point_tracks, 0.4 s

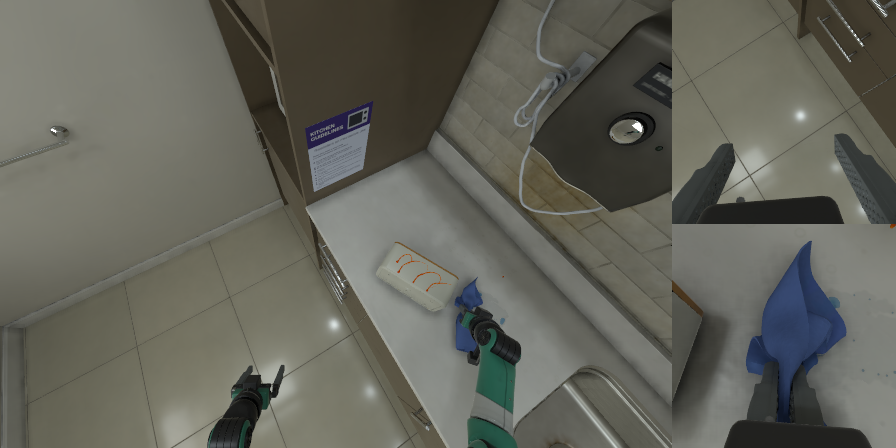R 405 267 785, 20 -1 98, 91 38 -18, 8. L -200 416 714, -1 5 100, 100 -2 1, 80. Base. Camera 840, 0 -44 -90
0: (478.2, 323.6, 0.667)
1: (460.0, 306.3, 0.787)
2: (468.9, 310.2, 0.782)
10: (250.9, 396.1, 0.594)
11: (282.4, 368.8, 0.714)
12: (247.2, 369.6, 0.714)
base: (0.000, 0.000, 0.000)

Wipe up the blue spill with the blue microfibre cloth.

0: (477.7, 324.0, 0.668)
1: (460.2, 307.1, 0.788)
2: (467.9, 310.5, 0.783)
10: (250.8, 396.3, 0.594)
11: (282.3, 368.9, 0.714)
12: (247.0, 369.7, 0.713)
